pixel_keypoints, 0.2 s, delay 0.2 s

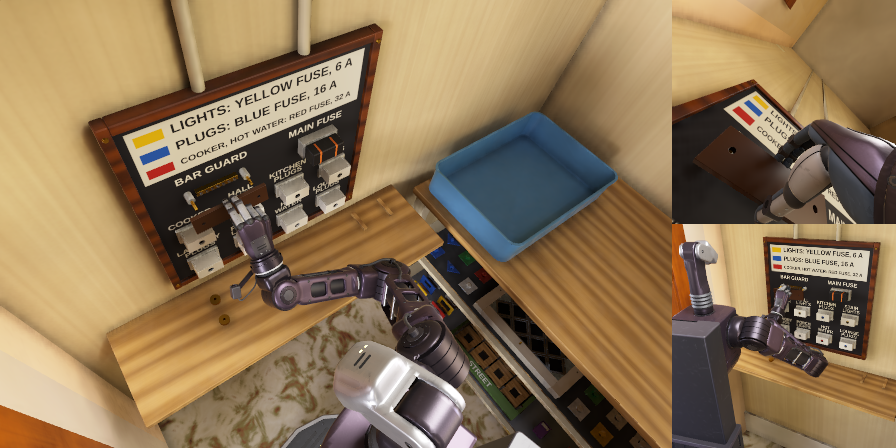R -206 -36 859, -55 -76 35, 12 -49 -86, 43, tips 11 -6 104, 19 50 105, 4 51 105, -9 36 47, -18 35 43. Base. Camera 1906, 8 -55 -83

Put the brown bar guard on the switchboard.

R423540502394479494392459509t502527502i498486494m500488493r500500500l500500500 B500500500
